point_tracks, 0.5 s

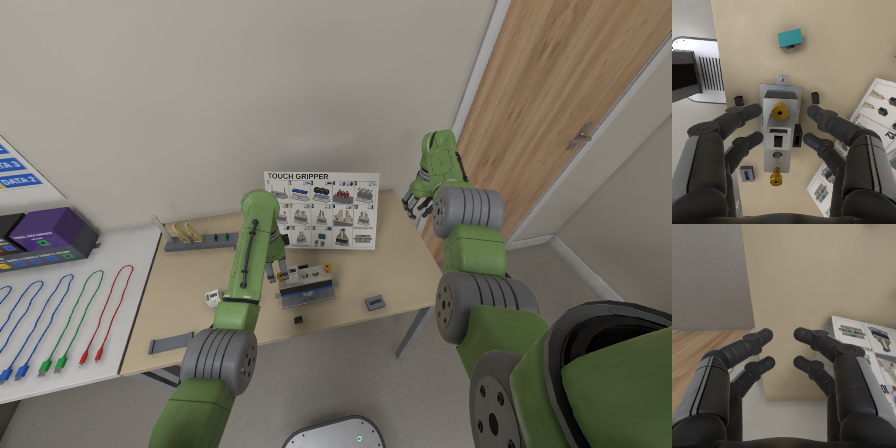R 280 -43 876, 0 67 74, -98 16 -14, 22, tips 18 -19 146, 18 19 147, -18 19 146, -18 -19 146. L -174 130 764, 0 67 74, -26 -72 65, 48, tips 18 32 146, 18 -32 146, -18 -32 147, -18 32 146. Base. Camera 820, 0 -67 -74
0: (425.2, 183.3, 0.787)
1: (421.8, 209.7, 0.879)
2: (410.5, 211.6, 0.873)
3: (0.018, -0.019, 0.146)
4: (0.018, 0.019, 0.147)
5: (-0.018, 0.019, 0.146)
6: (-0.018, -0.019, 0.146)
10: (269.6, 241.7, 0.675)
11: (276.0, 257.1, 0.786)
12: (278.5, 275.8, 0.742)
13: (0.018, 0.032, 0.146)
14: (0.018, -0.032, 0.146)
15: (-0.018, -0.032, 0.147)
16: (-0.018, 0.032, 0.146)
base: (0.000, 0.000, 0.000)

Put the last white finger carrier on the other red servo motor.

0: (424.9, 183.3, 0.787)
1: (421.6, 209.6, 0.879)
2: (410.3, 211.5, 0.873)
10: (230.1, 253.3, 0.695)
11: (240.8, 267.0, 0.806)
12: (242.9, 285.5, 0.762)
15: (-0.018, -0.032, 0.146)
